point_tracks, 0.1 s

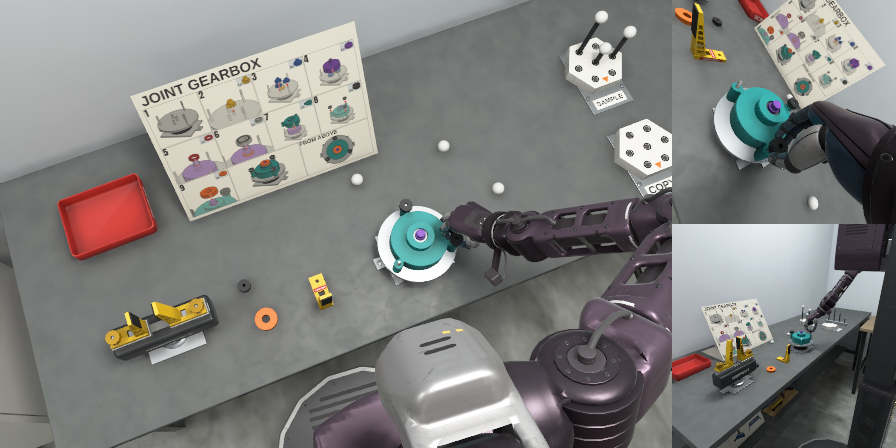R 225 26 1145, 1 32 95, -77 -60 21, 18, tips 13 24 105, 20 55 105, 5 55 105, -9 36 47, -18 35 43. Base. Camera 1207, 0 -32 -95
0: (469.0, 215.9, 1.031)
1: (464.8, 243.6, 1.141)
2: (448.0, 231.0, 1.149)
3: (0.013, 0.024, 0.105)
4: (0.020, 0.055, 0.105)
5: (0.005, 0.055, 0.105)
6: (-0.009, 0.036, 0.047)
7: (-0.018, 0.035, 0.043)
base: (0.000, 0.000, 0.000)

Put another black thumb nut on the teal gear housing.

0: (467.9, 216.9, 1.036)
1: (460.5, 241.9, 1.147)
2: (450.3, 234.2, 1.152)
3: (0.015, 0.040, 0.100)
4: (0.019, 0.046, 0.103)
5: (0.005, 0.048, 0.102)
6: (-0.009, 0.037, 0.047)
7: (-0.018, 0.035, 0.042)
